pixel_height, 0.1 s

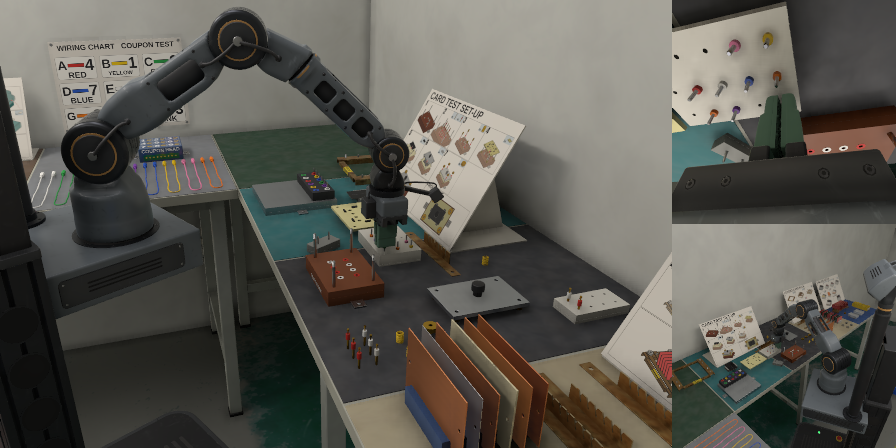R 97 505 1076, 0 100 1, 29 1 -96, 2. Base. Camera 557, 0 40 92, 100 1 0

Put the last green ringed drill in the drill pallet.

R384219096500500500498 B500500500
